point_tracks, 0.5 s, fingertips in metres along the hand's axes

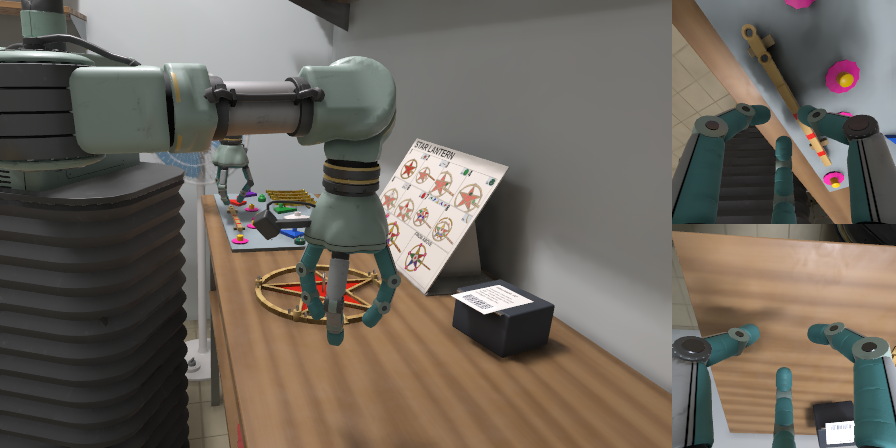R 6 107 584, -6 96 28, 18 -26 95, 53, tips 0 -35 147, 30 17 147, -30 17 147. L -290 -72 1413, -6 96 28, 95 -3 30, 31, tips 0 24 147, 20 -12 147, -20 -12 147. Base. Camera 418, 6 -96 -28
0: (347.6, 215.4, 0.551)
1: (334.6, 331.7, 0.550)
2: (345.6, 303.4, 0.619)
3 thumb: (0.000, -0.035, 0.147)
4 index: (0.030, 0.017, 0.147)
5 middle: (-0.030, 0.017, 0.147)
10: (229.8, 153.7, 1.379)
11: (239.1, 196.9, 1.421)
12: (220.2, 197.2, 1.405)
13 thumb: (0.000, 0.024, 0.147)
14 index: (0.020, -0.012, 0.147)
15 middle: (-0.020, -0.012, 0.147)
base: (0.000, 0.000, 0.000)

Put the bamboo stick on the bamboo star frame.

0: (350.0, 217.5, 0.551)
1: (336.8, 333.7, 0.550)
2: (347.6, 305.1, 0.620)
4 index: (0.030, 0.018, 0.147)
5 middle: (-0.030, 0.018, 0.147)
10: (230.9, 154.0, 1.379)
11: (240.1, 197.2, 1.420)
12: (221.1, 197.4, 1.405)
14 index: (0.021, -0.012, 0.147)
15 middle: (-0.021, -0.012, 0.147)
